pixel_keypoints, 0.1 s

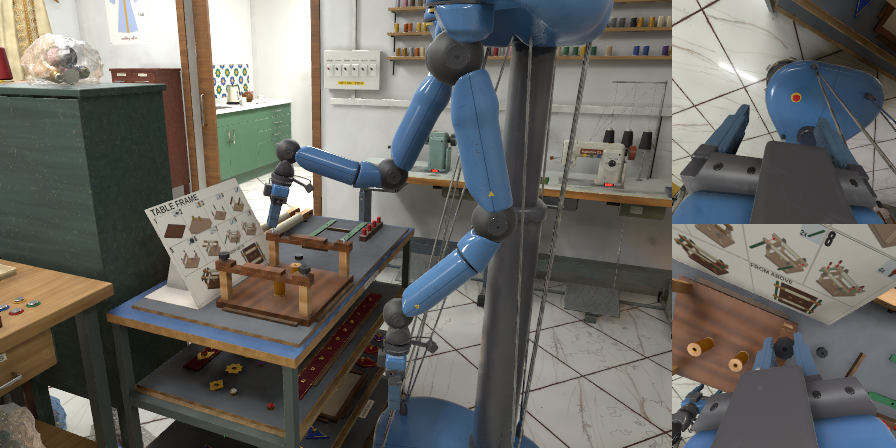R -197 -8 1599, -25 94 25, -16 -30 94, 28. L 151 430 1325, 0 95 31, 15 -30 94, 94. Base. Camera 1436, 0 -95 -30

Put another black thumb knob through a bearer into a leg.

R444443501436499509435497493 L559687500 B500500500
